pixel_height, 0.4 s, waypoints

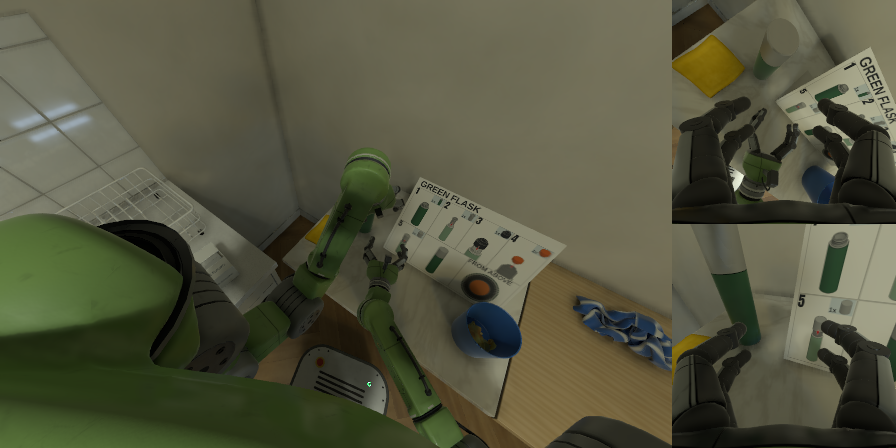R 169 666 370, 28 25 93, 96 0 -29, 83, tips 19 -49 147, 18 50 147, -18 50 146, -18 -50 147. L 116 485 394, 26 86 43, 93 -35 14, 74, tips 19 45 146, 18 -45 146, -18 -45 147, -18 45 147. Base. Camera 780, 0 82 57, 100 0 0

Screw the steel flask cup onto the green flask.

R390249118501501499501t500501500i500500499m500500500r500500500 L377207295500500500501t500500500i500499500m500500500r500501500 B500500500
